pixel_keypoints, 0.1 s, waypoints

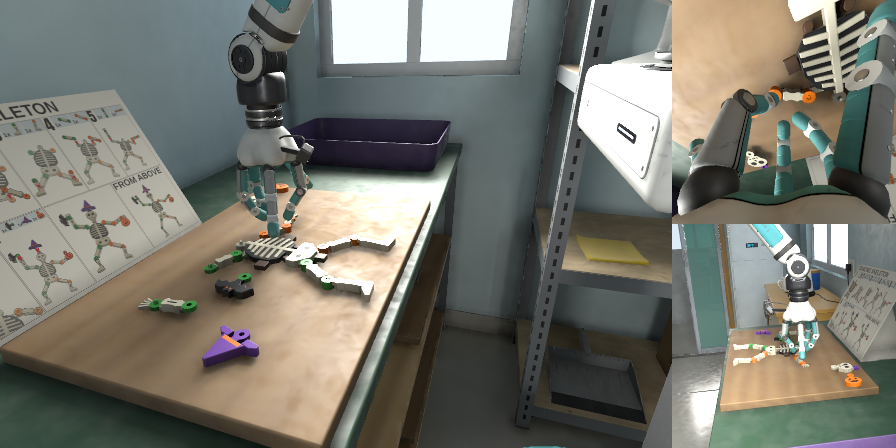R -109 -23 732, 4 92 39, -98 -3 17, 25, tips 0 -23 149, 109 -35 133, 11 15 146, -11 15 146, -113 -36 129. Base. Camera 325, -4 -92 -39

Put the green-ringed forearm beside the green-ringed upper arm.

R406377399431485419399490394t500502498i503499497m501501500r499501500l500500500 B499500500
